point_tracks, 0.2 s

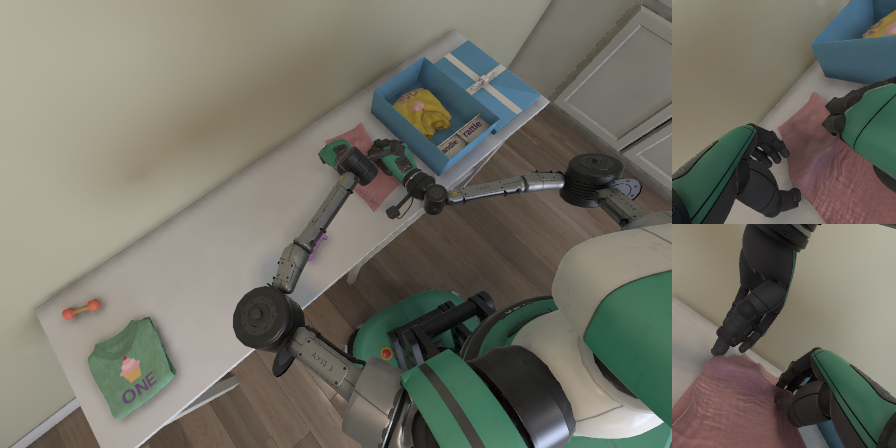R 108 -187 851, -37 -27 89, -42 -80 -42, 0, tips 16 44 122, 21 58 125, 4 58 124, -12 54 122, -28 56 109. L 19 -152 820, 0 31 95, 37 88 -29, 43, tips 15 -18 125, 21 -76 125, 4 -76 125, -13 -76 122, -27 -78 109. Base. Camera 759, 1 -34 -94
0: (397.1, 160.4, 0.744)
1: (374.7, 159.7, 0.855)
2: (372.1, 153.3, 0.846)
3: (0.016, 0.044, 0.122)
4: (0.021, 0.058, 0.125)
5: (0.004, 0.058, 0.124)
6: (-0.012, 0.054, 0.122)
7: (-0.028, 0.056, 0.109)
10: (343.4, 141.9, 0.705)
11: (346.6, 176.7, 0.811)
12: (337.8, 157.4, 0.829)
13: (0.015, -0.018, 0.125)
14: (0.021, -0.076, 0.125)
15: (0.004, -0.076, 0.125)
16: (-0.013, -0.076, 0.122)
17: (-0.027, -0.078, 0.109)
base: (0.000, 0.000, 0.000)

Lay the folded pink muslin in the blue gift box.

0: (397.5, 161.4, 0.746)
1: (374.6, 159.4, 0.855)
2: (372.1, 153.0, 0.846)
3: (0.017, 0.051, 0.119)
4: (0.021, 0.052, 0.123)
5: (0.004, 0.057, 0.124)
10: (347.3, 141.1, 0.716)
11: (350.7, 175.5, 0.821)
12: (340.5, 157.0, 0.839)
14: (0.021, -0.075, 0.125)
